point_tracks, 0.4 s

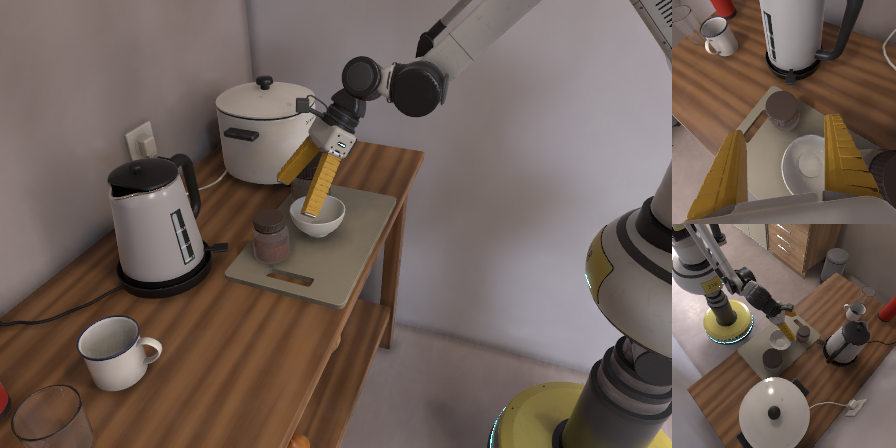R -82 -50 959, -52 81 28, -42 -52 74, 109. Camera 644, 1 -82 -57
0: (324.4, 144.8, 0.926)
1: (305.2, 214.3, 0.912)
2: (281.6, 182.1, 1.007)

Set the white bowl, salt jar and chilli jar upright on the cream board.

0: (338.1, 110.8, 0.900)
1: (318.7, 181.7, 0.886)
2: (293.1, 152.0, 0.981)
